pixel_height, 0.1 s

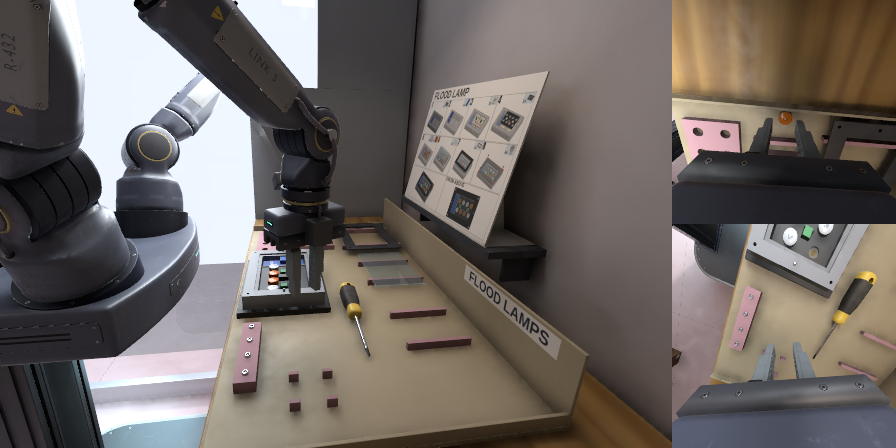R -43 243 465, -2 100 1, 80 1 60, 25. L -72 315 1054, 0 100 0, 99 0 16, 32. Base. Camera 365, 1 30 95, 100 -2 0

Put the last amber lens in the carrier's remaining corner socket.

R305291120499507498500 L311219047500500500500 B500500500
